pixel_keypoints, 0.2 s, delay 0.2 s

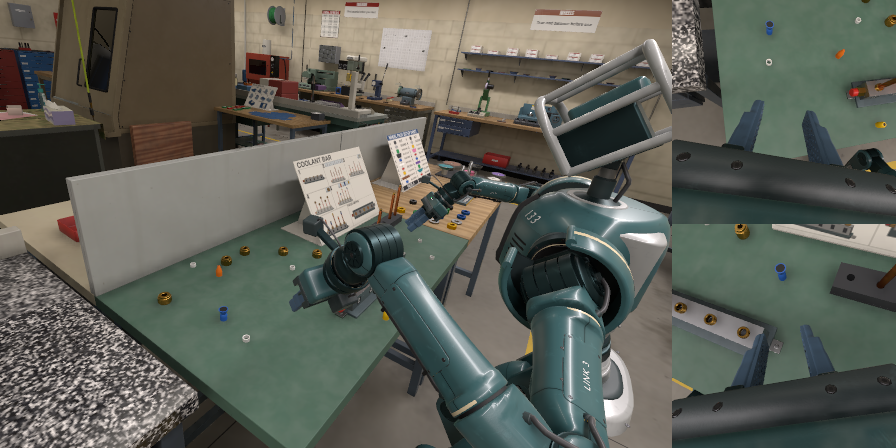R 246 2 1176, -72 62 31, 3 -42 91, 38. L -46 130 617, -45 47 76, 80 -17 58, 45. Base. Camera 586, 10 -90 -42

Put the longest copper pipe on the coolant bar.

R603451570575486578576477574 B500500500
